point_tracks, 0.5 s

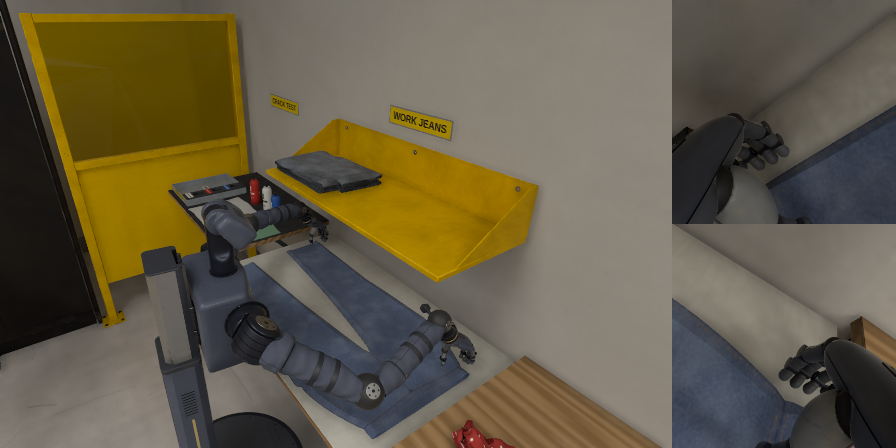R 393 452 1421, -6 90 44, 92 -12 37, 63, tips 15 8 125, 21 85 125, 4 86 125, -12 87 122, -28 88 109. L -90 87 2132, -5 90 43, -80 22 -56, 62, tips 15 -9 125, 21 -85 125, 4 -86 125, -12 -86 122, -28 -88 109. Base. Camera 1832, 1 -89 -45
0: (459.0, 329.7, 1.369)
1: (442.1, 360.9, 1.406)
2: (462.4, 355.1, 1.436)
3: (0.015, 0.008, 0.125)
4: (0.021, 0.085, 0.125)
5: (0.004, 0.086, 0.125)
6: (-0.012, 0.087, 0.122)
7: (-0.028, 0.088, 0.109)
10: (317.8, 218.7, 2.081)
11: (310.3, 242.3, 2.109)
12: (323.8, 238.4, 2.155)
13: (0.015, -0.009, 0.125)
14: (0.021, -0.085, 0.125)
15: (0.004, -0.086, 0.125)
16: (-0.012, -0.086, 0.122)
17: (-0.028, -0.088, 0.109)
base: (0.000, 0.000, 0.000)

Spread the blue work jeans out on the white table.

0: (458.0, 334.2, 1.379)
1: (441.2, 365.1, 1.416)
2: (461.4, 359.2, 1.447)
3: (0.015, 0.007, 0.125)
4: (0.021, 0.086, 0.125)
7: (-0.028, 0.088, 0.110)
10: (318.1, 222.5, 2.089)
11: (310.6, 246.0, 2.118)
12: (324.1, 242.0, 2.163)
13: (0.015, -0.008, 0.125)
16: (-0.012, -0.087, 0.122)
